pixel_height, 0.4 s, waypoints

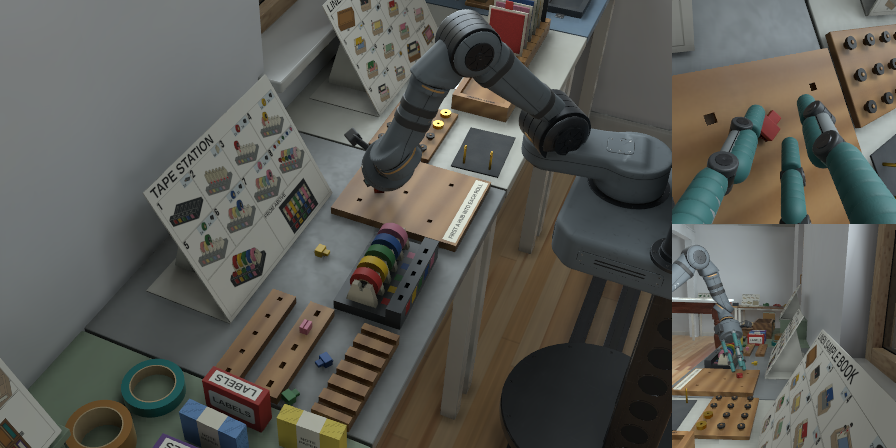R 84 1169 1454, -5 72 70, -5 -70 71, 35. Base. Camera 1232, -1 67 74, 100 1 0

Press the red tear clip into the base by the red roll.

R378181045501500500500 B500500500
